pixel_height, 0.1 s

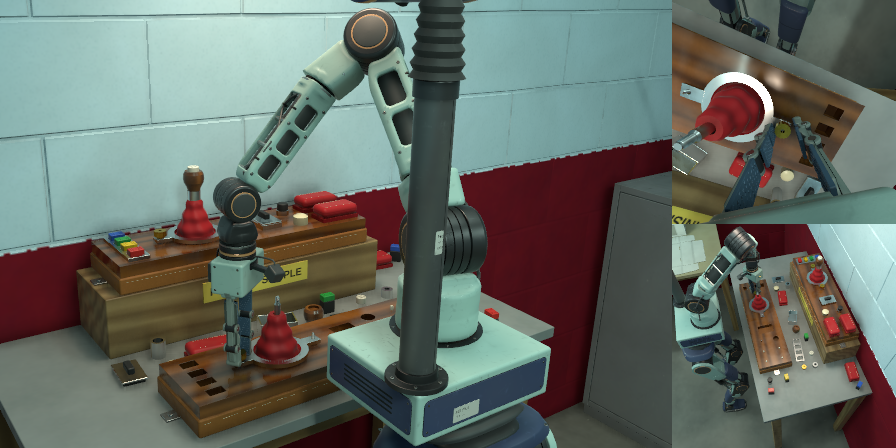R -157 655 1232, 0 100 0, -30 0 -95, 33. Base. Camera 751, 1 32 95, 100 -3 0

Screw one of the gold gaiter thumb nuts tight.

R239347097500495500487 B500500500
